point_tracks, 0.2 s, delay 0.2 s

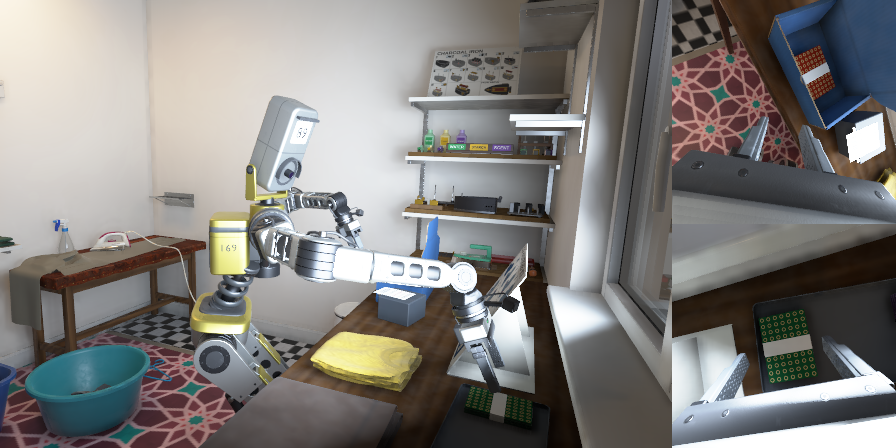R 325 303 869, 37 93 -3, -41 13 -90, 102. L 85 107 1611, 39 92 8, 43 -11 -90, 44. Base. Camera 507, 3 -99 -16
0: (472.5, 316.6, 0.873)
1: (497.2, 359.2, 0.924)
2: (492.6, 386.2, 0.814)
10: (345.2, 222.2, 1.601)
11: (361.7, 251.0, 1.582)
12: (353.6, 251.7, 1.639)
base: (0.000, 0.000, 0.000)

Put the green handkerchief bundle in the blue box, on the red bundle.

0: (472.8, 320.7, 0.873)
1: (498.2, 363.4, 0.923)
2: (493.2, 390.4, 0.813)
10: (345.1, 222.1, 1.601)
11: (361.6, 250.9, 1.582)
12: (353.5, 251.7, 1.639)
